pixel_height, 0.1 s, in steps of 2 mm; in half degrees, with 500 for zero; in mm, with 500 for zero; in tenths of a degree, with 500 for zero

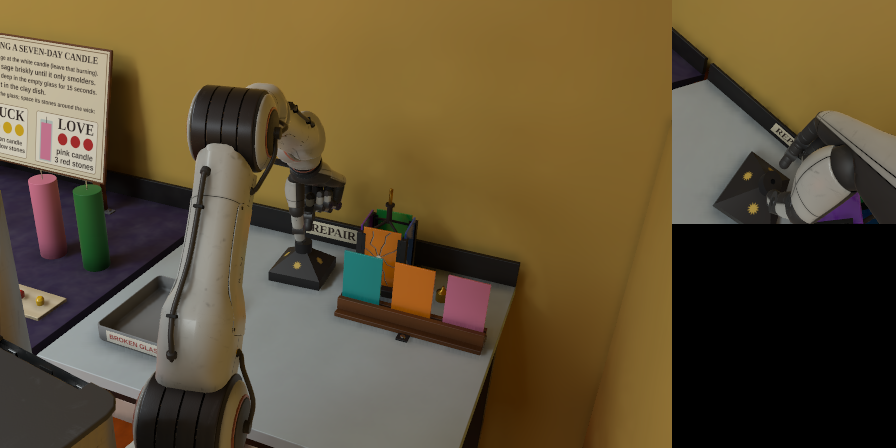R -39 696 1338, -1 100 0, 26 1 97, 23, tips 21 36 176, 21 96 178, 9 64 89, -14 61 80, -31 59 73. Base. Camera 1667, 2 45 89, 100 -4 0

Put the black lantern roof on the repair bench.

R309210508501501504503t500498500i500503500m500497510r500498506l500498504 B500500500
